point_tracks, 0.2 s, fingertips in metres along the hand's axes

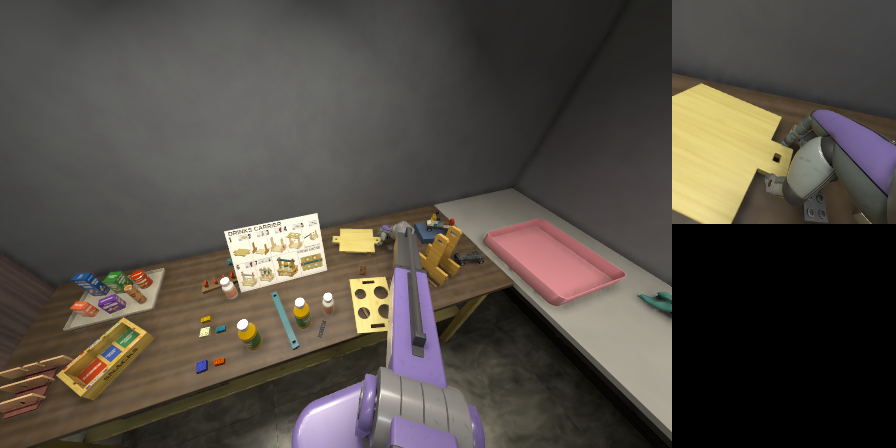R 227 85 1196, -35 68 65, 8 -67 74, 20, tips 17 18 122, 19 73 123, 7 33 70, -8 28 65, -17 31 57. Base. Camera 897, 0 -74 -67
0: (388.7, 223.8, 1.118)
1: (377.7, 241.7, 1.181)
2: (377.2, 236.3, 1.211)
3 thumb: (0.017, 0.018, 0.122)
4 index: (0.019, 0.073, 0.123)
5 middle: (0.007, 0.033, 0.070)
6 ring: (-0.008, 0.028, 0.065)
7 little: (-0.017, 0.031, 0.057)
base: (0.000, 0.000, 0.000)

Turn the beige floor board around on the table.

0: (388.8, 226.0, 1.106)
1: (377.3, 242.1, 1.179)
2: (377.6, 238.7, 1.197)
3 thumb: (0.022, 0.051, 0.110)
4 index: (0.020, 0.038, 0.112)
6 ring: (-0.008, 0.029, 0.064)
7 little: (-0.016, 0.031, 0.058)
